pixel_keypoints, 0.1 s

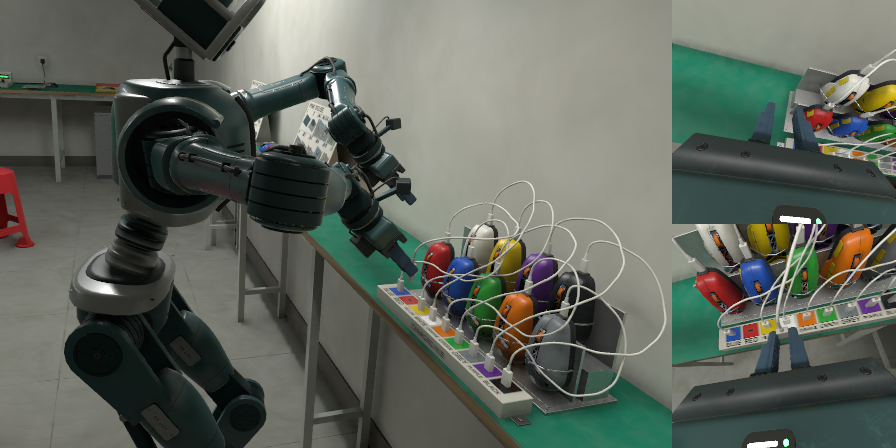R 127 75 1070, 60 66 45, 35 29 -89, 15. L 150 -59 1281, 61 65 45, 35 29 -89, 26. Base. Camera 1307, 7 -96 -28

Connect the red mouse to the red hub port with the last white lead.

R524497547559557538564562551 L527385531563446531554439530 B500500500
